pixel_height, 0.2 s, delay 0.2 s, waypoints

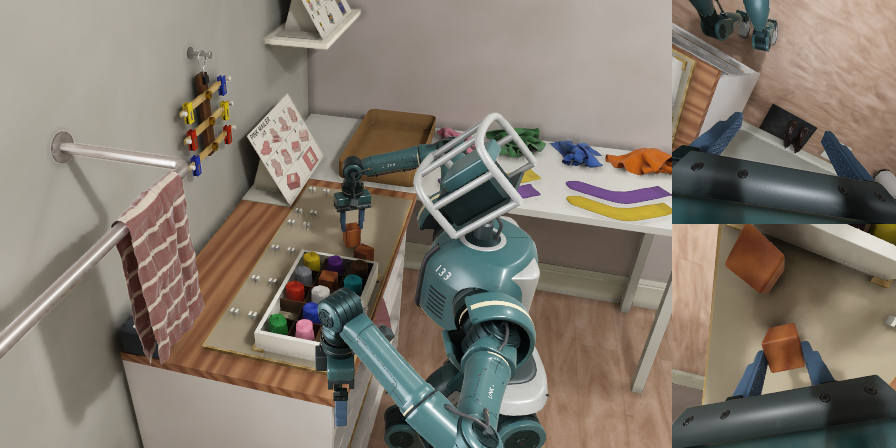R 56 1117 1724, 0 100 -1, -96 0 -26, 47. L 12 919 836, 1 100 1, 2 1 -100, 110. Base. Camera 1210, 0 54 84, 100 0 0

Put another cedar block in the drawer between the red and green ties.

R342220149501476500491 L339393290499500501500 B500500500
